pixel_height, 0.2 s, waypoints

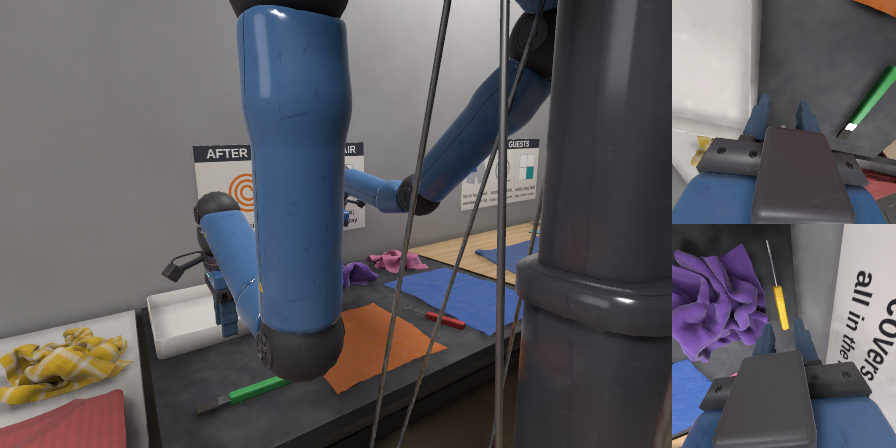R -27 283 1120, -15 96 25, -54 -29 79, 30. L -226 319 642, -5 100 7, 51 9 -85, 40. Base. Camera 388, -1 20 98, 100 4 0

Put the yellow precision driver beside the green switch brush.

R329244094 L225322069 B500500500
